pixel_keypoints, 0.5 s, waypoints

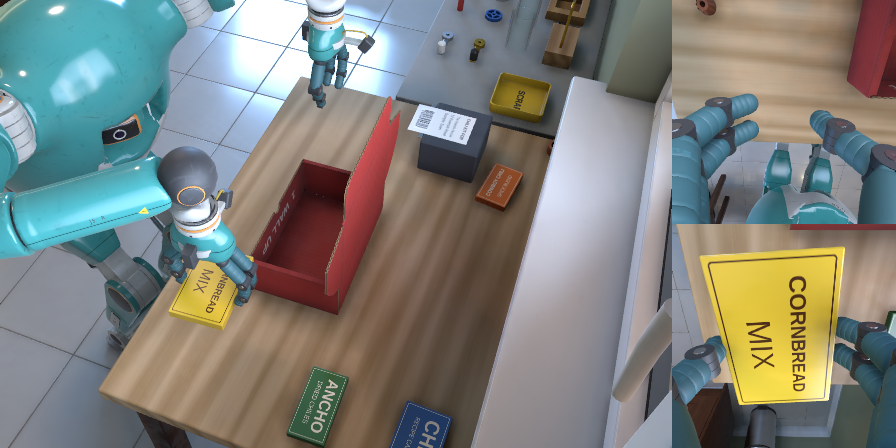R -180 89 1040, 0 63 78, 96 23 -18, 79, tips 0 -52 145, 12 44 146, -12 44 147. L -16 -243 1274, 0 63 78, -36 73 -58, 40, tips 0 29 146, 12 -28 147, -12 -28 147. Base. Camera 1000, 0 -63 -78

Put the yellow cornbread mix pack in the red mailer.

R452435563432501557481522558t500512500i500489499m500491499 L489216500483315499496283501t500500500i500499500m500500500
